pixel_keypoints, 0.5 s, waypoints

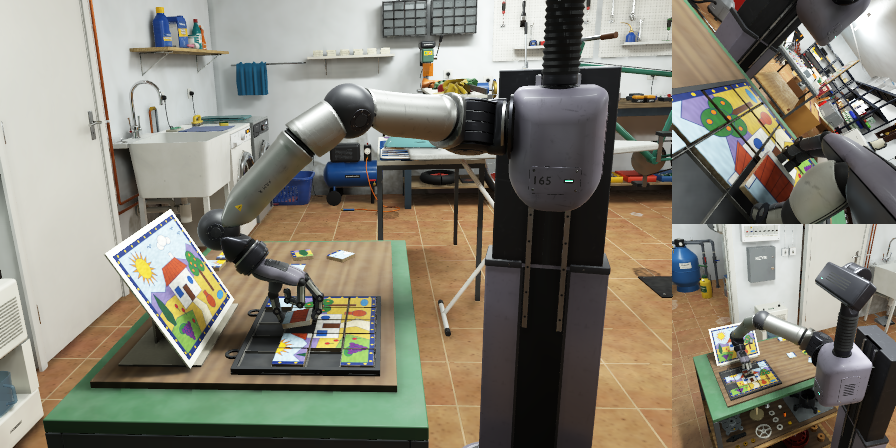R -67 157 988, 19 95 25, 98 -16 -13, 46, tips 13 10 105, 20 68 105, 5 68 105, -8 35 48. Base. Camera 1266, -4 -96 -27

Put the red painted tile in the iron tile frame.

R447550507447648503476641505t501512499i500495500m500494499r500501499 B500500500
